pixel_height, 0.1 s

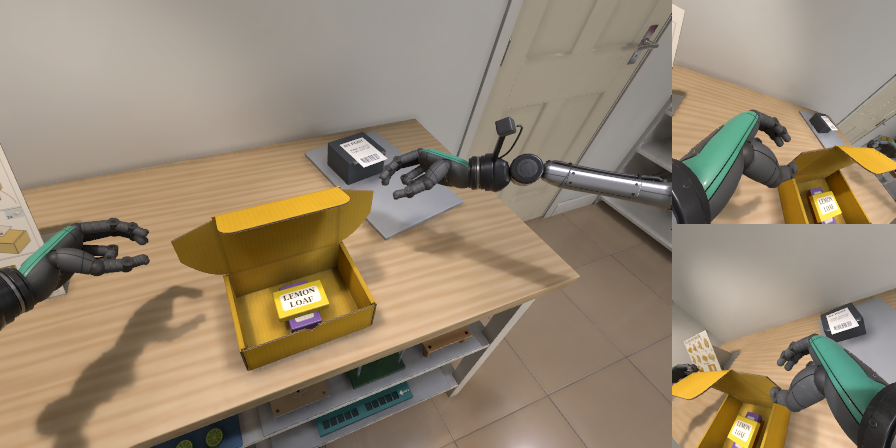R 120 412 504, -86 38 -34, -36 2 93, 34, tips 15 22 124, 24 71 126, 6 71 125, -10 40 66, -22 39 60. L -284 410 338, 86 38 35, 39 -2 -92, 33, tips 15 -23 124, 23 -71 125, 6 -71 125, -10 -40 66, -21 -39 59. Base. Camera 614, 2 72 70, 100 -3 0

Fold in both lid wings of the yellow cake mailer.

R388186199500500501501t500500501i500500500m500500501r499500500l500500500 L145247201501500500501t500500500i500499500m500499500r500500500l500500500 B500500500
